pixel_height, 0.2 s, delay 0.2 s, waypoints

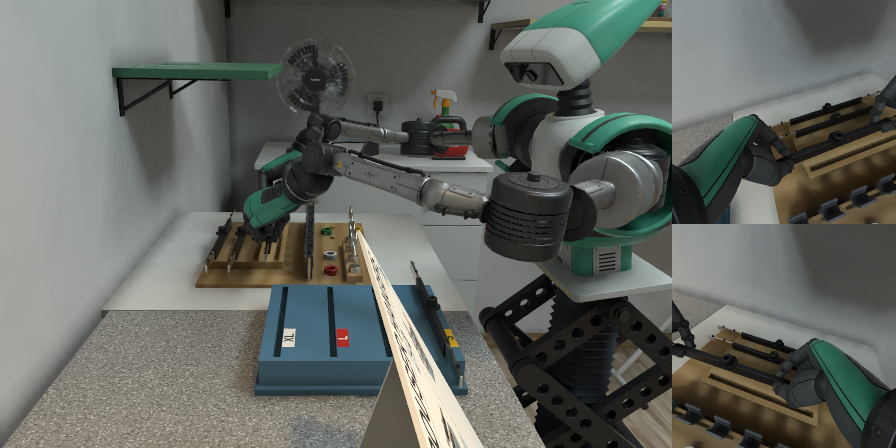R -126 334 1168, 1 88 -47, -100 0 -3, 0, tips 18 39 124, 22 56 125, 7 44 65, -10 41 58, -21 41 53. L -120 334 982, -2 88 47, 100 0 4, 0, tips 14 -37 124, 16 -54 126, 6 -44 65, -10 -41 58, -21 -41 53. Base. Camera 421, 1 30 95, 100 -2 0

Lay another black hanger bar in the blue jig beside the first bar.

R294209107500498499500t501521492i498480491m500500498r500500500l500501499 L290240107500501500500t504479492i504520490m500500498r500499499l500499498 B500499500
